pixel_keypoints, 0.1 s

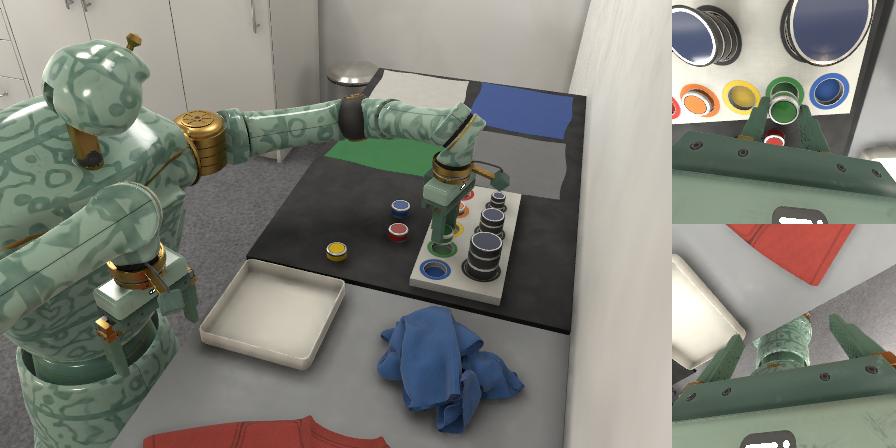R -242 156 848, 0 79 61, -60 49 -63, 110. L 199 10 1152, 0 79 62, -60 49 -63, 37. Base. Camera 1553, 0 -79 -61

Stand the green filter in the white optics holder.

R305572500 L613435505599525506613506503 B500500500
